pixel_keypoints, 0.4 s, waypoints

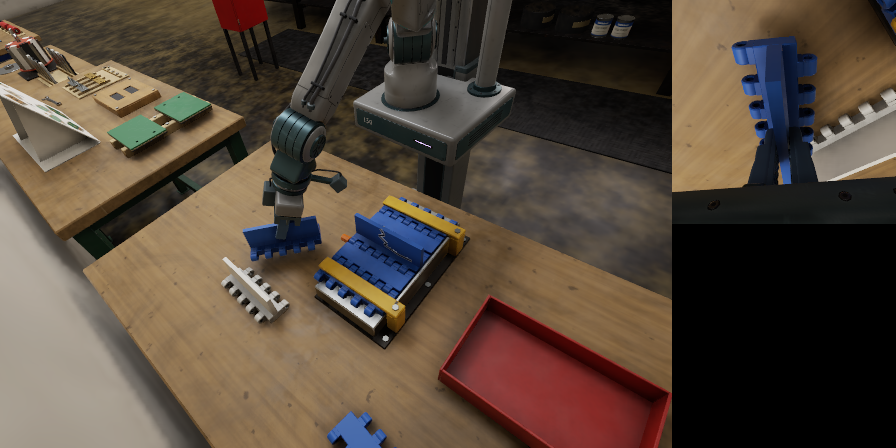R -112 12 710, -23 69 69, 12 72 -68, 9. Base. Camera 591, -14 -67 -73

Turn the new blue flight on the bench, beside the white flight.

R444460470442508488437519499 B500500500
